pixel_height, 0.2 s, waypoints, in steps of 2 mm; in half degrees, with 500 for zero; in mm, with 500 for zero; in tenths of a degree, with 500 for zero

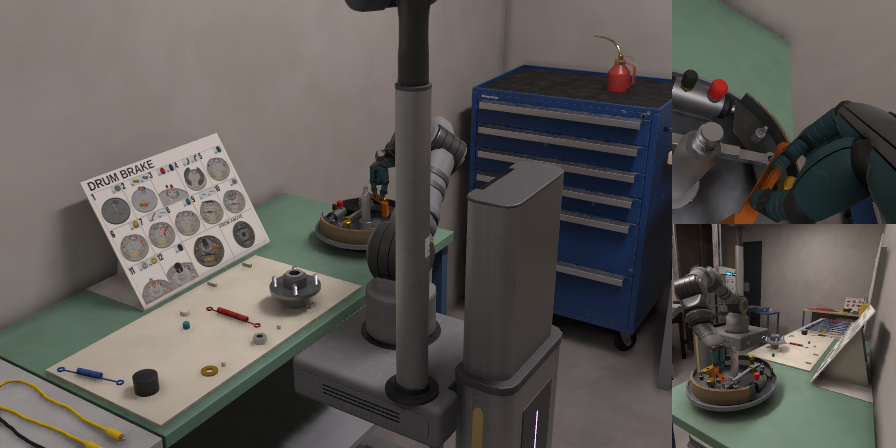R 83 729 1941, -9 99 -9, -46 4 89, 11, tips 13 22 104, 13 54 105, 6 37 55. Base. Camera 1689, -1 38 92, 100 3 0

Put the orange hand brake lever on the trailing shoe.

R378195478498501503489t501507498i501494498m500500500 B500500500
